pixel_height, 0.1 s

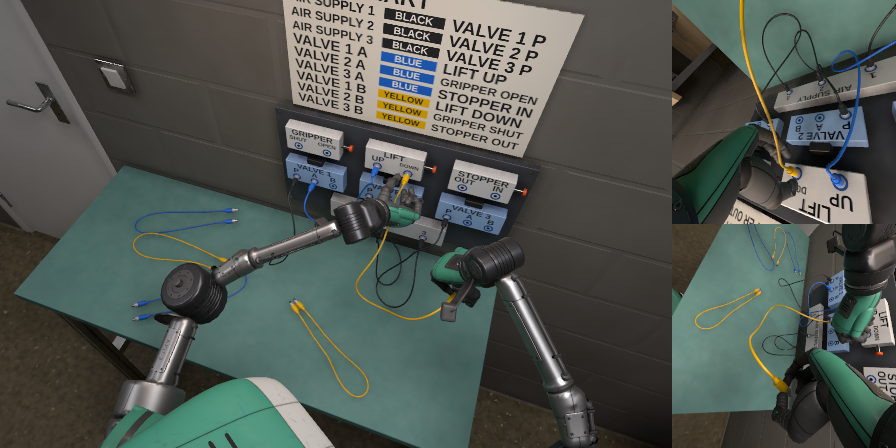R 232 813 426, 38 92 -6, -64 31 71, 1, tips 19 35 106, 19 58 107, 7 45 63, -10 43 56, -22 42 50. L 137 767 667, 34 0 94, -55 -81 20, 29, tips 15 -25 124, 24 -69 125, 6 -69 125, -10 -40 66, -22 -40 58. Base. Camera 1104, -1 80 59, 100 1 0

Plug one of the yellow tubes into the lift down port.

R458296291500500500499t500508496i501492495m500500500r500500500l501499501 L401186336500500500501t500500500i500500500m500500500r500500500l500500501 B500500500
